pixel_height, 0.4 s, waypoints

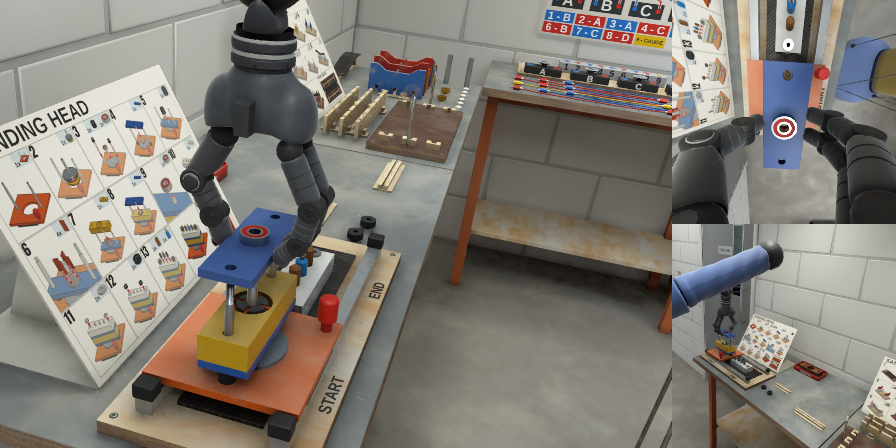R -53 321 607, 0 100 -1, 96 0 -27, 50, tips 0 -37 176, 15 36 178, -15 36 178. Base. Camera 521, 4 44 90, 99 -10 0

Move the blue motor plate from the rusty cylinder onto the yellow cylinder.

R253252178500500499485t500517496i500486497m500486497 B501500500
